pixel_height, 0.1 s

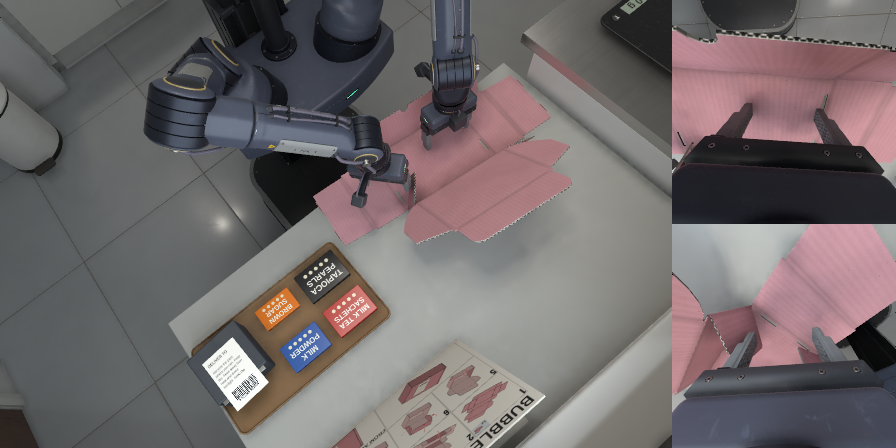R -33 1003 481, 14 99 9, -96 11 25, 80. L 104 1036 611, 0 100 0, 86 0 51, 89. Base. Camera 1051, -13 92 36, 99 14 0

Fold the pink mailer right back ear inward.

R393184042494490501501 L445135004500499501501 B500500500
